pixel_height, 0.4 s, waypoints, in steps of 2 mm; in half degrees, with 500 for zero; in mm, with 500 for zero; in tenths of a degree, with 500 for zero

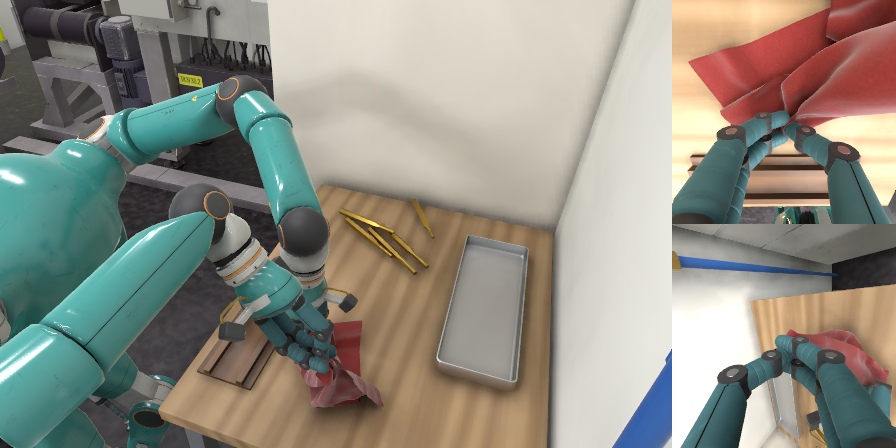R -12 519 408, 59 77 -25, -69 64 33, 0, tips 0 2 142, 12 -1 146, -12 -4 143. L -42 674 564, 0 100 0, -40 0 -91, 0, tips 0 9 145, 12 -3 146, -12 -2 146. Base. Camera 1583, 1 60 80, 100 -1 0

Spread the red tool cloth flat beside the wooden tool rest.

R326349539512516495500t500516489i500483490m500488494 L314317479503517497501t500475486i500516491m500518490 B500500500
